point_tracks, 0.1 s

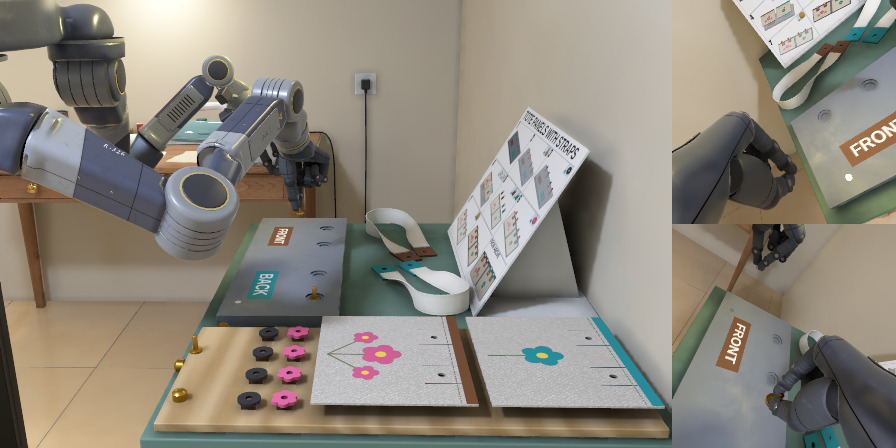R -69 -41 1281, 2 94 34, 29 -33 90, 0, tips 16 37 124, 17 53 126, 7 45 63, -10 43 56, -22 42 51. L -128 -116 1505, 2 95 30, -100 0 4, 0, tips 12 -39 123, 19 -48 125, 7 -44 68, -10 -42 61, -22 -40 55. Base. Camera 473, -1 -95 -30
0: (294.8, 135.9, 1.240)
1: (295.4, 202.4, 1.272)
2: (299.1, 199.0, 1.290)
3: (0.016, 0.037, 0.124)
4: (0.017, 0.053, 0.126)
5: (0.007, 0.045, 0.063)
6: (-0.010, 0.043, 0.056)
7: (-0.022, 0.042, 0.051)
10: (272.7, 112.5, 1.468)
11: (270.5, 168.7, 1.505)
12: (279.8, 168.7, 1.504)
13: (0.012, -0.039, 0.123)
14: (0.019, -0.048, 0.125)
15: (0.007, -0.044, 0.068)
16: (-0.010, -0.042, 0.061)
17: (-0.022, -0.040, 0.055)
base: (0.000, 0.000, 0.000)

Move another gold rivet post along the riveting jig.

0: (310.5, 139.9, 1.281)
1: (311.5, 204.0, 1.315)
2: (315.5, 200.7, 1.332)
3: (0.017, 0.048, 0.120)
4: (0.018, 0.042, 0.122)
5: (0.007, 0.044, 0.063)
6: (-0.010, 0.044, 0.056)
7: (-0.021, 0.042, 0.051)
10: (272.8, 112.4, 1.468)
11: (270.5, 168.7, 1.505)
12: (279.8, 168.6, 1.504)
13: (0.014, -0.043, 0.122)
14: (0.020, -0.050, 0.125)
16: (-0.010, -0.041, 0.061)
17: (-0.021, -0.040, 0.055)
